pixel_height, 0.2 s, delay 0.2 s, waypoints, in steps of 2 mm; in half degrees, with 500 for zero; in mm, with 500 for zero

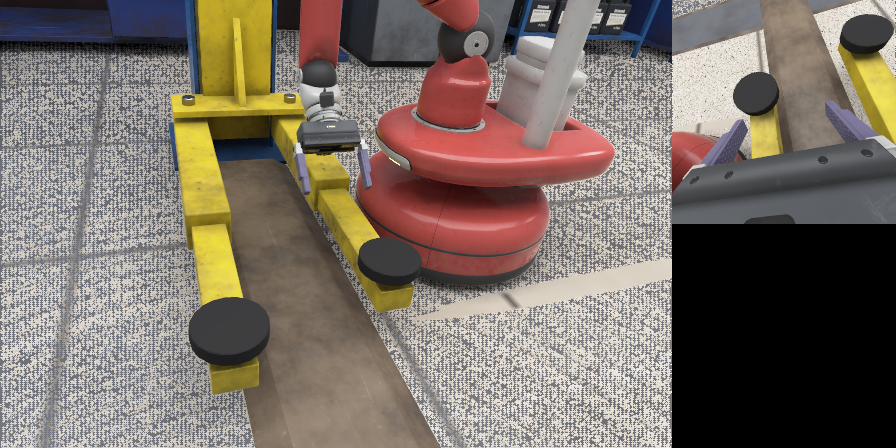R 43 424 784, 24 67 -70, -95 0 -32, 110. Camera 686, 5 55 84, 100 -9 0

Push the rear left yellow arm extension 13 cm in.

done
